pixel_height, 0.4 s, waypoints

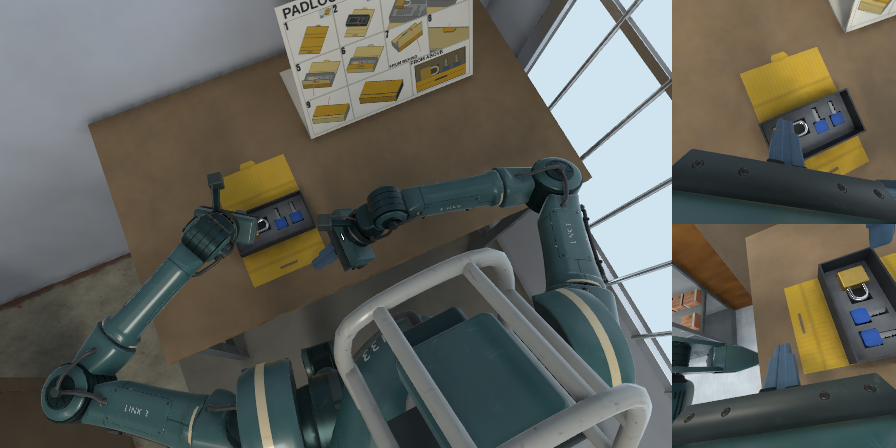R -21 979 217, -58 75 -31, -39 8 92, 0. L -183 954 306, 8 88 46, 98 1 -19, 0. Base. Camera 1030, 1 96 29, 100 -1 0

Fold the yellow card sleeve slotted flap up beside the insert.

R319262042500500500501 L241217066502500499500 B500500500
